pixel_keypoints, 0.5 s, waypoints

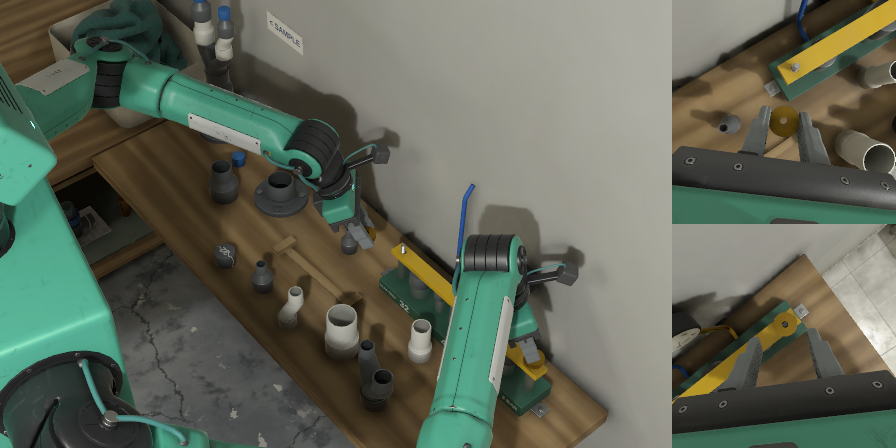R 284 172 1584, 34 59 73, 18 72 -67, 50. L 50 16 1779, 43 64 64, -3 72 -69, 29. Base. Camera 2190, -1 -69 -73

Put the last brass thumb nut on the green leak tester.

R669605500680643500694698500 L522442491551522495552509484 B500500500
